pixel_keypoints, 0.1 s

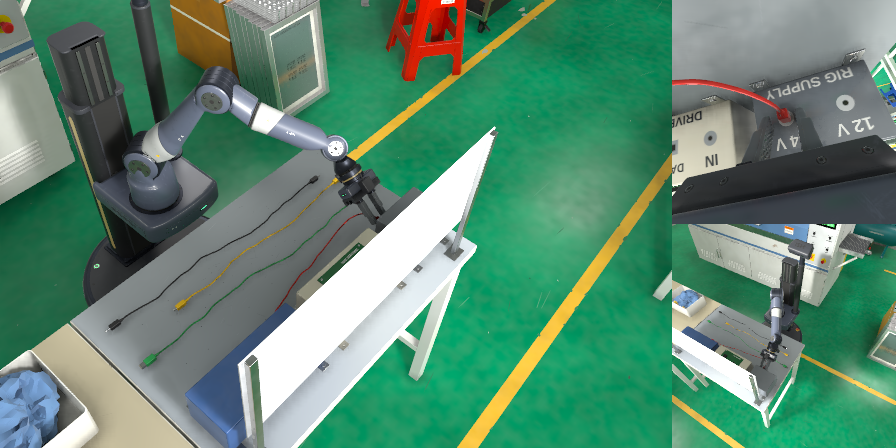R 114 -21 1707, 54 82 20, 64 -55 53, 31. Base. Camera 1345, 6 -65 -76

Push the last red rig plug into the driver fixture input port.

R515423493532486493544471493 B500500500
